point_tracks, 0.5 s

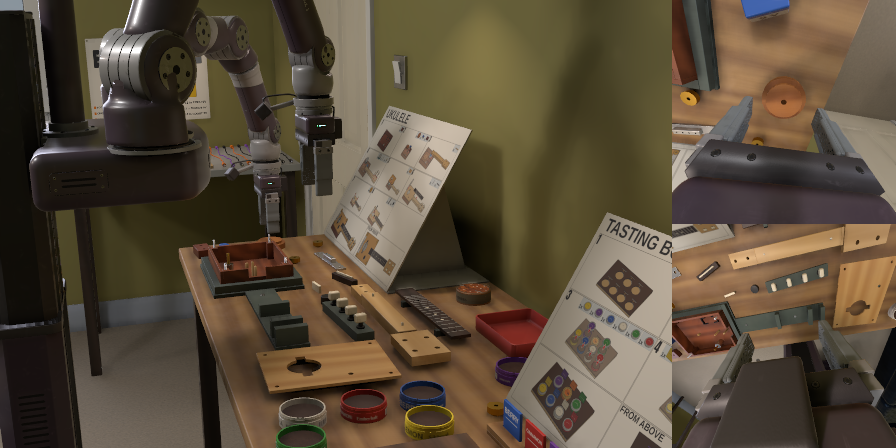R -35 -72 1515, 3 97 24, 27 22 -94, 94. L -160 -1 2059, 3 97 24, -27 -22 94, 84. Base. Camera 549, -3 -97 -24
0: (313.1, 114.3, 1.486)
1: (307.9, 176.7, 1.568)
2: (323.6, 188.1, 1.461)
10: (265.8, 173.4, 2.031)
11: (264.3, 217.9, 2.108)
12: (272.7, 227.4, 2.011)
base: (0.000, 0.000, 0.000)

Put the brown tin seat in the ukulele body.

0: (313.1, 114.2, 1.486)
1: (307.9, 176.5, 1.568)
2: (323.6, 188.0, 1.461)
10: (265.7, 175.7, 2.031)
11: (264.2, 220.0, 2.109)
12: (272.6, 229.8, 2.011)
